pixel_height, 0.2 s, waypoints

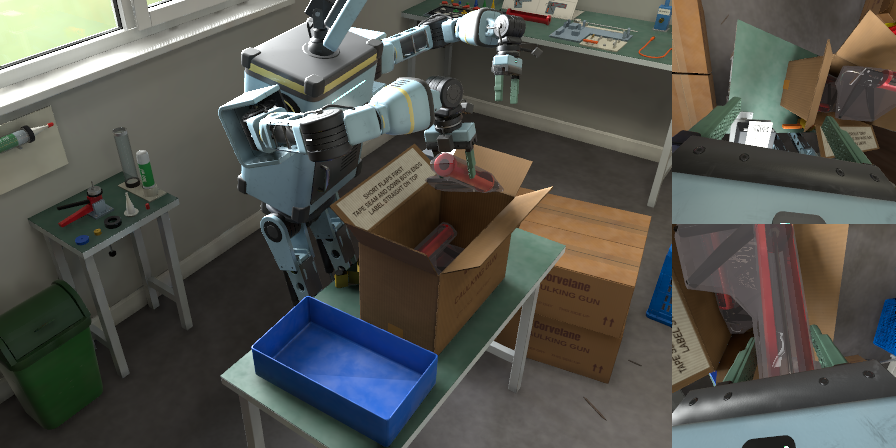R 267 816 1371, 21 97 -10, 86 -23 -45, 66. L 486 831 1824, -4 88 -48, -57 -41 -71, 110. Base. Camera 1293, -2 57 82, 100 3 0

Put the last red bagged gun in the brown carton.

R455186435502500499491 L506097462 B500500500
